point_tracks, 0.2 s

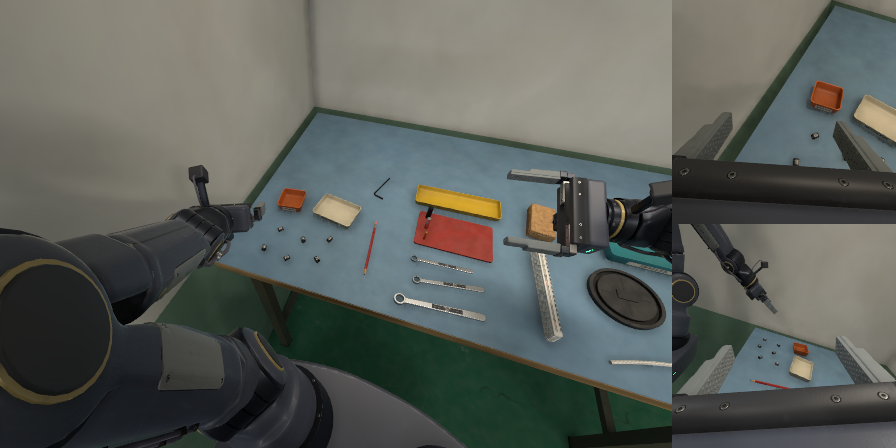R 299 -28 486, -96 -16 22, 21 -93 28, 110. L -223 -34 638, -6 -25 97, 100 -6 5, 110. Camera 637, 0 -63 -77
0: (597.3, 217.0, 0.460)
1: (512.2, 243.3, 0.467)
2: (515.5, 171.7, 0.504)
10: (214.8, 220.7, 0.522)
11: (263.1, 205.8, 0.641)
12: (202.9, 209.1, 0.634)

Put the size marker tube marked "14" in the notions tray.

0: (597.2, 217.0, 0.459)
1: (512.1, 243.4, 0.467)
2: (515.3, 171.7, 0.504)
10: (223.4, 221.1, 0.528)
11: (271.0, 214.2, 0.650)
12: (211.9, 216.6, 0.645)
